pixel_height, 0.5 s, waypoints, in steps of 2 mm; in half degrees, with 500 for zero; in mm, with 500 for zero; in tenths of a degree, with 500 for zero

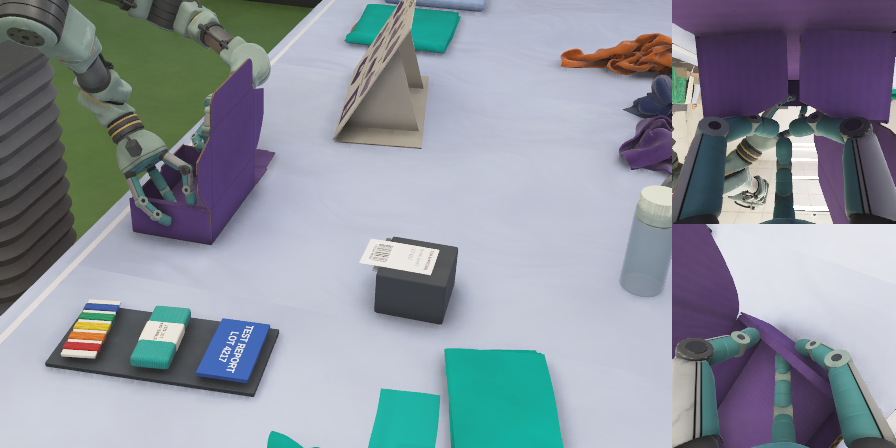R -262 800 1382, 53 73 -42, -76 63 13, 28, tips 0 -38 145, 12 17 150, -7 3 145. L -225 770 1568, -28 38 -88, 88 46 -8, 13, tips 0 15 133, 12 -7 133, -13 -7 132. Base. Camera 1656, 1 51 86, 100 -3 0

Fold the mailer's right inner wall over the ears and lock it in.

R172212425501501503514t500487500i499500500m491505499 L207147443500500500501t500500500i501499500m500500500 B500500500
